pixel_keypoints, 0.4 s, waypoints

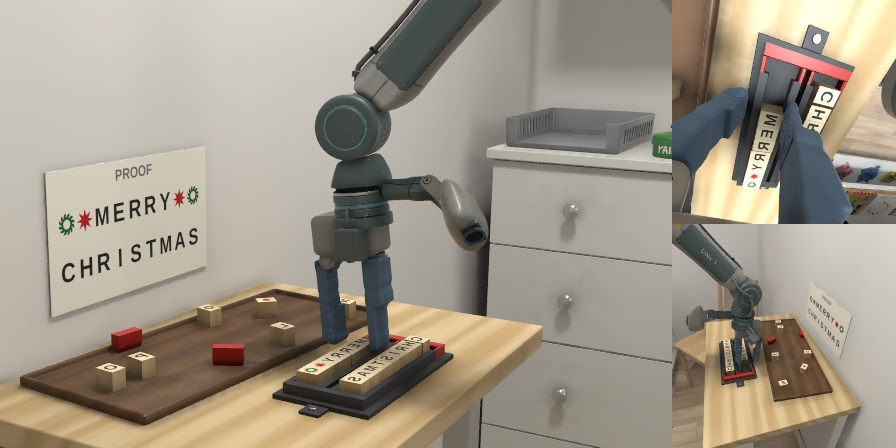R 45 133 1162, 10 99 14, 87 -2 -49, 41. Camera 394, 1 -98 -20

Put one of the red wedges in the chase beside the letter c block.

R508480490494630489541632493
